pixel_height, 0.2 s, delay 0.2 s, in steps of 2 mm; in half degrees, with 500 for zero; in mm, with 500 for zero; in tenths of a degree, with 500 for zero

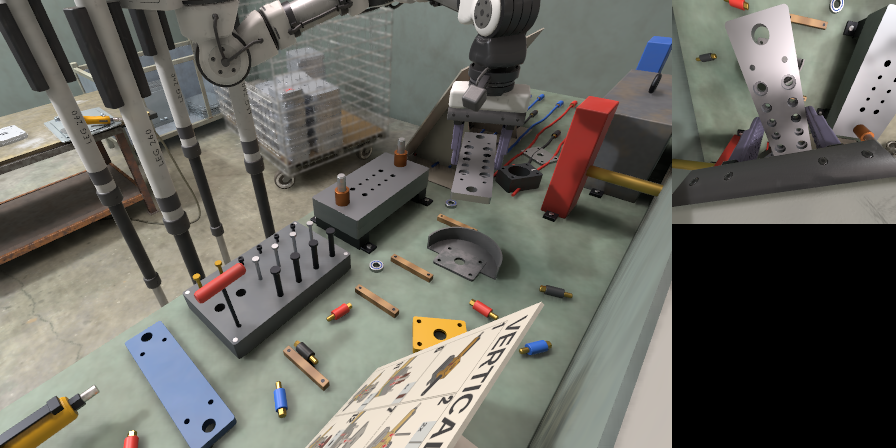R 223 321 570, 1 100 0, -94 1 35, 58. Base. Camera 1343, -3 62 78, 100 5 0

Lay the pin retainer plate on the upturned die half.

R464152516500536500486 B500500500
